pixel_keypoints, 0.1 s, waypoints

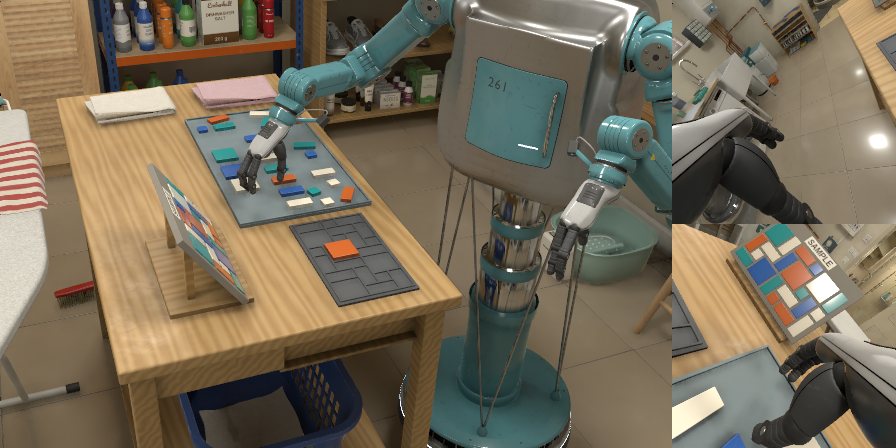R -157 -95 1761, -4 85 53, -72 34 -60, 67, tips 15 6 124, 21 88 126, 4 88 125. L 410 53 1386, -2 83 56, 62 -43 66, 96, tips 15 12 123, 21 -106 124, 4 -106 125. Base. Camera 1782, 3 -84 -54

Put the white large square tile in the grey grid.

R416356517435421515399434520t500500500i500500500m500500500 L743457500 B500501500
